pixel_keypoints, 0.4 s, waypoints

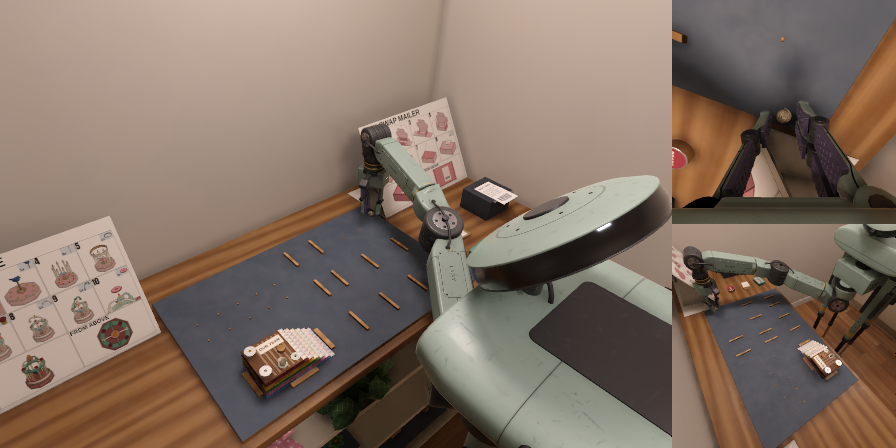R 114 -53 1449, 0 80 60, -88 -29 38, 30. Base. Camera 1685, 1 -80 -60

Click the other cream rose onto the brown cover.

R536429503541480503527473503 B500500500
